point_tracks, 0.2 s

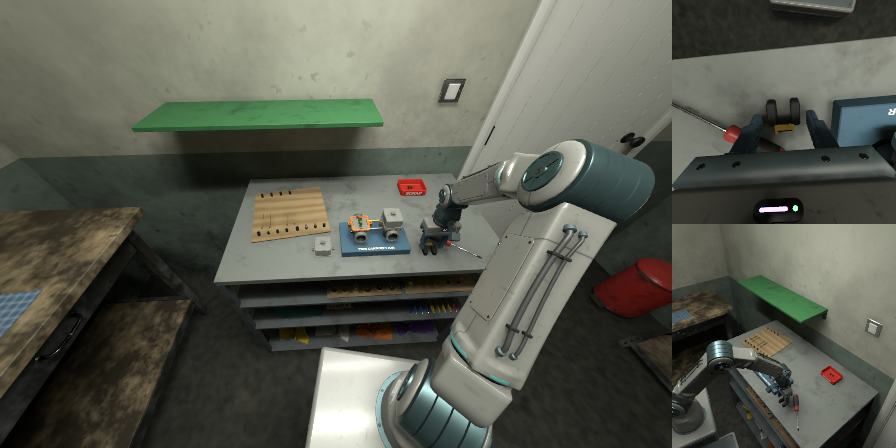R 343 75 806, 0 69 72, -100 3 -4, 58. Camera 672, 0 -69 -72
0: (441.9, 220.5, 0.720)
1: (441.0, 243.5, 0.808)
2: (419.7, 244.3, 0.805)

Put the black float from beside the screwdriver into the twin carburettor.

0: (440.3, 223.6, 0.731)
1: (439.7, 246.1, 0.818)
2: (418.6, 246.7, 0.816)
